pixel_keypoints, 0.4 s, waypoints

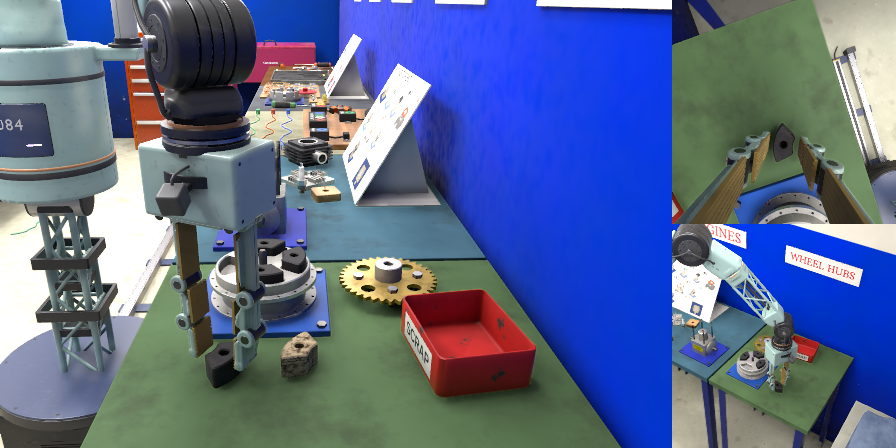R -136 138 671, -1 93 37, -91 -16 37, 50. Camera 425, 1 -93 -37

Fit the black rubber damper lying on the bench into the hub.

R380538502397678513376669491
